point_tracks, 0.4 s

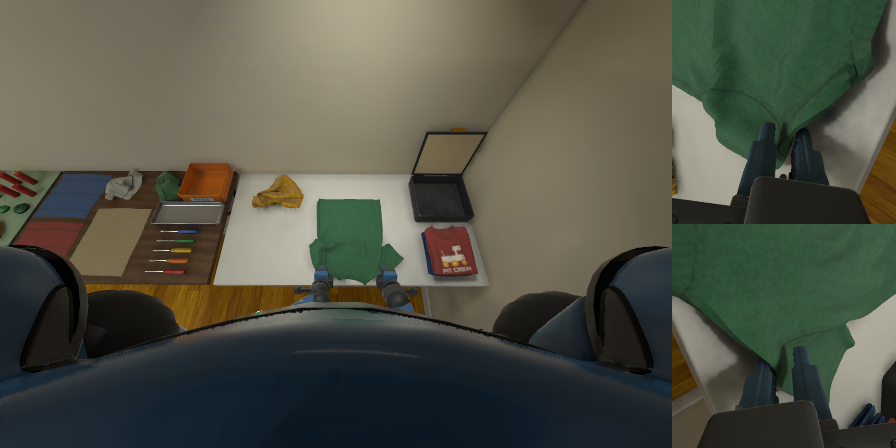R 201 200 948, 0 -25 97, 0 -97 -25, 18. L -55 197 950, 1 -26 97, -2 97 26, 16. Base. Head 0 63. Camera 966, 0 -46 -89
0: (389.3, 285.0, 0.832)
1: (382.3, 274.4, 0.953)
2: (382.8, 266.3, 0.944)
10: (319.9, 284.3, 0.834)
11: (321.9, 273.4, 0.955)
12: (321.9, 265.6, 0.946)
base: (0.000, 0.000, 0.000)
head: (0.003, 1.098)

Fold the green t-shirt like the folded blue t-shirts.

0: (389.3, 284.7, 0.832)
1: (382.4, 274.1, 0.953)
2: (382.8, 266.0, 0.943)
10: (319.9, 283.7, 0.834)
11: (322.0, 272.9, 0.954)
12: (322.0, 265.1, 0.945)
